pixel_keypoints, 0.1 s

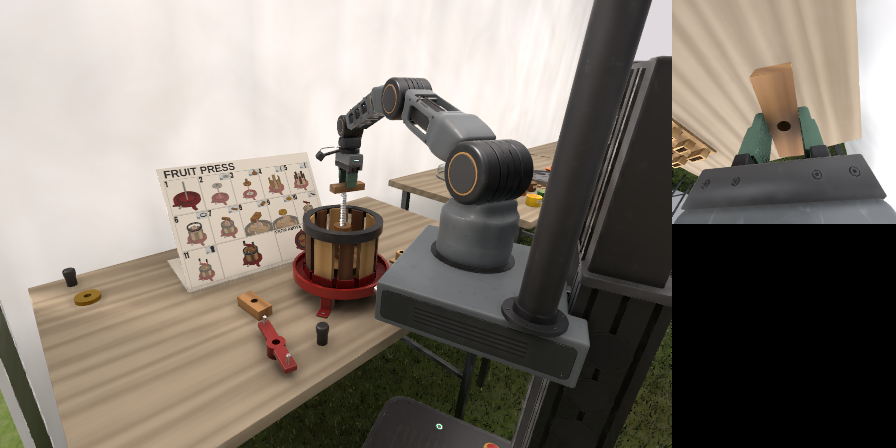R 40 -143 1284, -4 92 38, -48 -35 81, 35. Base. Camera 500, 3 -92 -38

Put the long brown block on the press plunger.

R512361476515418480508413474 B500500500
